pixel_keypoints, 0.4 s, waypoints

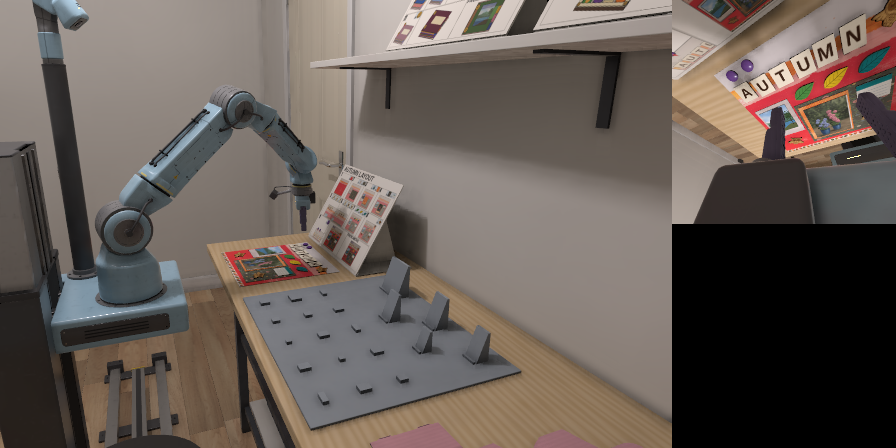R -110 -12 1562, 0 96 28, 13 27 -95, 72. Base. Camera 541, 0 -96 -28

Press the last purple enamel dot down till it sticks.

R460424463460476465462486463 B500500500
